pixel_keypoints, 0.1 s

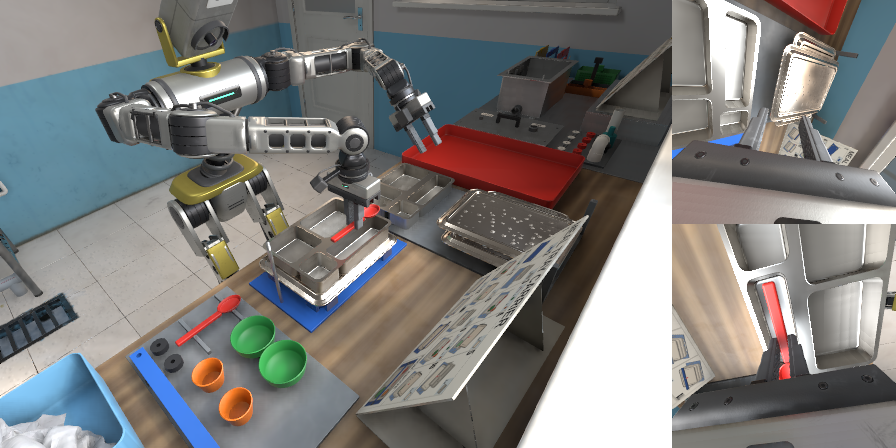R 43 -6 828, 6 79 61, -74 -38 56, 13. L 249 -213 968, 52 85 11, 53 -22 -82, 44. Base. Camera 1448, -7 -79 -61

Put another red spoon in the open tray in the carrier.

R518434506523504509516500501 L569321500600373500583387500 B500500500
